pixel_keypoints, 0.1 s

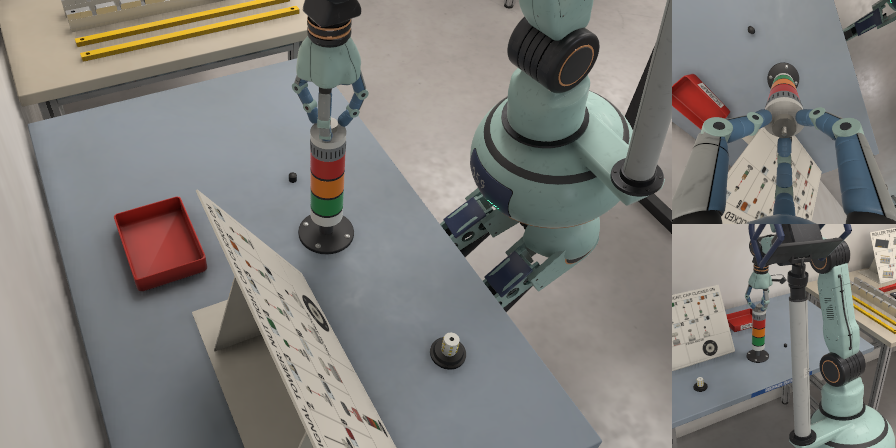R -12 -156 1055, -2 68 74, 80 45 -40, 33, tips 0 -25 146, 21 12 146, -21 13 147. Base. Camera 1712, 2 -67 -74

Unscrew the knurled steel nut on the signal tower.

R493246499484330506499363493t500500500i500500500m500500500 B500500500
